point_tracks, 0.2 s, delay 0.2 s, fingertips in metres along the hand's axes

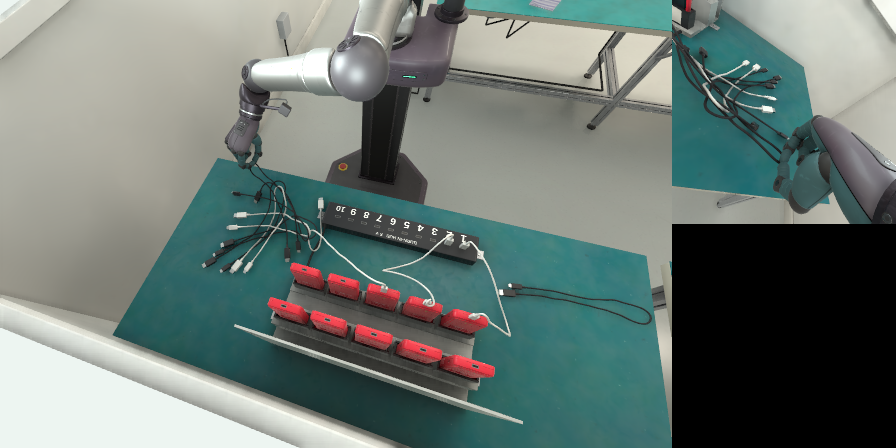R -239 -171 886, 2 52 85, -56 71 -42, 0, tips 17 37 106, 20 49 108, 6 45 63, -10 43 56, -22 41 51. Base. Camera 754, -6 -45 -89
0: (240.1, 131.4, 0.784)
1: (254.3, 161.6, 0.890)
2: (249.6, 166.0, 0.882)
3 thumb: (0.017, 0.037, 0.106)
4 index: (0.020, 0.049, 0.108)
5 middle: (0.006, 0.045, 0.063)
6 ring: (-0.010, 0.043, 0.056)
7 little: (-0.022, 0.041, 0.051)
base: (0.000, 0.000, 0.000)

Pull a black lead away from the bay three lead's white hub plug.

0: (244.1, 140.2, 0.836)
1: (257.0, 167.8, 0.942)
2: (252.6, 171.9, 0.934)
3 thumb: (0.018, 0.047, 0.102)
4 index: (0.021, 0.040, 0.101)
5 middle: (0.006, 0.045, 0.062)
7 little: (-0.021, 0.041, 0.052)
